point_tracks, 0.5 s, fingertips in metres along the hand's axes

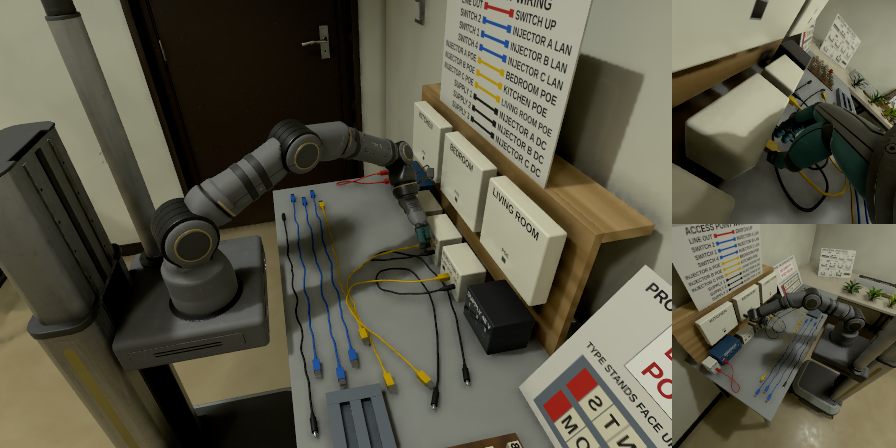R 215 39 1050, 21 79 57, 11 56 -82, 21, tips 13 23 104, 20 56 105, 6 58 105. Base. Camera 1455, -7 -81 -58
0: (415.6, 199.2, 0.981)
1: (418.2, 233.8, 1.066)
2: (422.7, 243.4, 1.033)
3 thumb: (0.013, 0.023, 0.104)
4 index: (0.020, 0.056, 0.105)
5 middle: (0.006, 0.058, 0.105)
base: (0.000, 0.000, 0.000)

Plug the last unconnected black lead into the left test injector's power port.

0: (393.9, 180.7, 0.941)
1: (398.3, 218.3, 1.026)
2: (402.3, 227.6, 0.994)
3 thumb: (0.012, 0.023, 0.104)
5 middle: (0.006, 0.056, 0.105)
